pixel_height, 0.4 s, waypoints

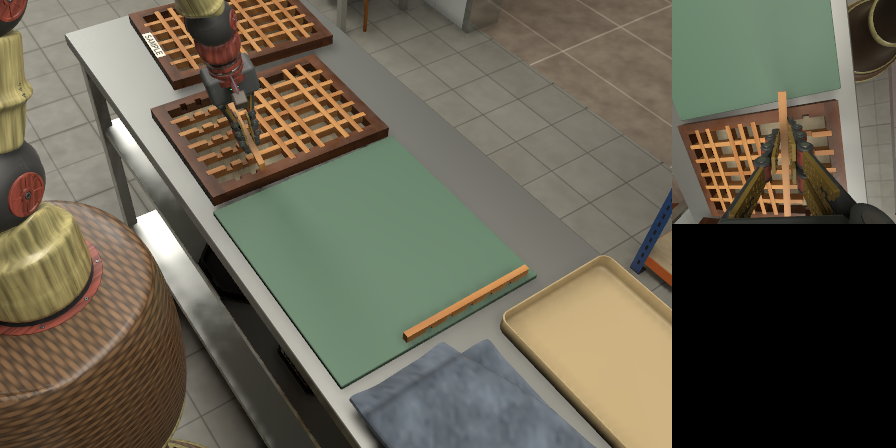R -142 939 1073, 16 98 8, -90 18 -39, 11. Base. Camera 1056, 2 74 67, 100 -3 0

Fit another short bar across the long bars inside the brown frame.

R236133081503483498489 B500500500
